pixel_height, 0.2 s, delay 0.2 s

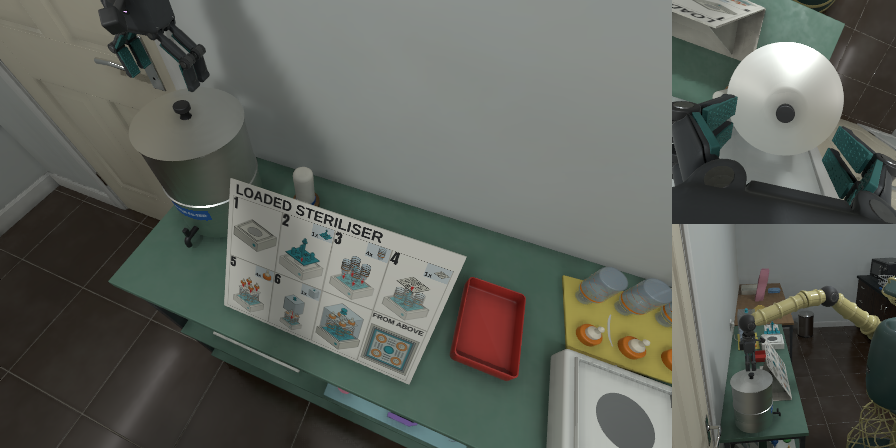R -294 343 546, 0 100 -1, -94 0 34, 112. Camera 715, 0 83 56, 100 0 0

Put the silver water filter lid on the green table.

R172084356500500500445
